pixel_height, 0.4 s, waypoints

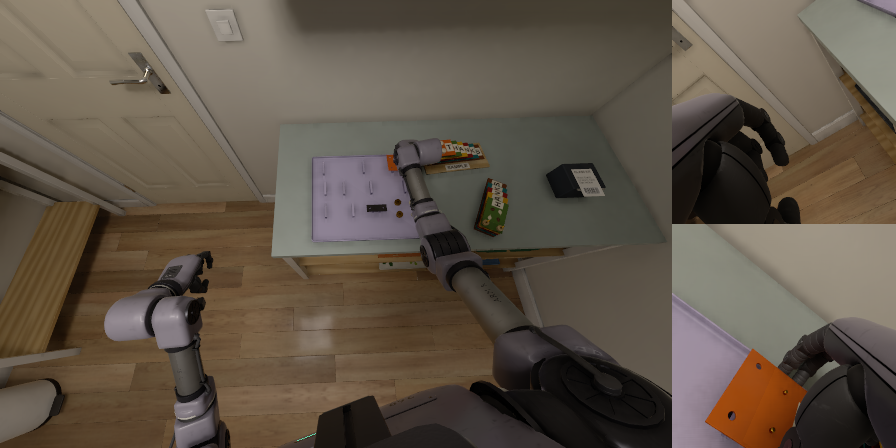R 253 743 553, 0 100 2, -5 -2 100, 70, tips 14 5 124, 24 90 125, 5 90 125, -12 41 57, -27 38 53. L -359 638 95, 0 100 0, 15 0 -99, 15, tips 15 -25 109, 23 -67 109, 5 -43 74, -11 -40 66, -27 -38 59. Base. Head -17 69. Camera 784, 0 93 36, 100 0 0

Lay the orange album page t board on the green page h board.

R421169065499470500485t501514500i500494500m500492500r500500499l500501498 L207274147500500500501t500500500i501500500m500500500r500500500l500500500 B500500500 E501500
